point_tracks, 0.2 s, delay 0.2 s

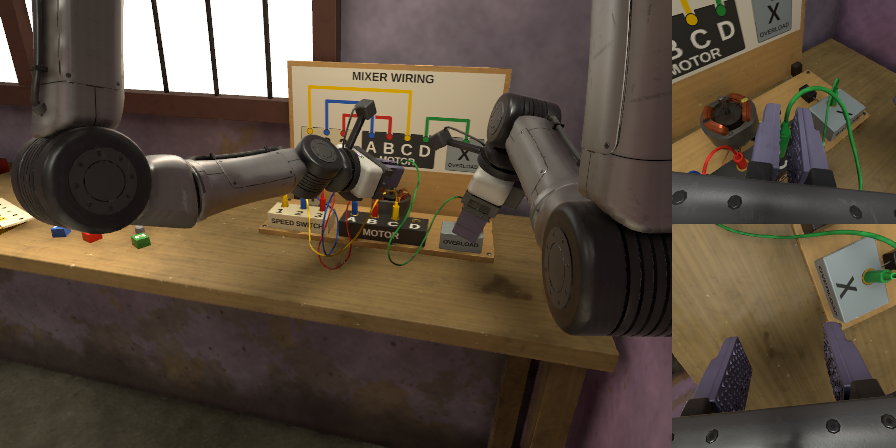R 216 -8 748, -19 72 67, 49 -53 70, 60. L 95 -87 824, 77 -1 64, 55 53 -65, 10. Base. Camera 421, 0 -91 -43
0: (504.6, 156.1, 0.668)
1: (464.6, 231.7, 0.720)
2: (479.1, 205.2, 0.776)
10: (337.2, 168.5, 0.747)
11: (395.4, 177.0, 0.814)
12: (384.4, 169.0, 0.834)
base: (0.000, 0.000, 0.000)

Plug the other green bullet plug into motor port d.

0: (504.8, 156.0, 0.668)
1: (464.7, 231.6, 0.720)
2: (479.2, 205.1, 0.776)
10: (378.4, 197.9, 0.769)
11: (420.3, 186.5, 0.852)
12: (410.9, 183.1, 0.863)
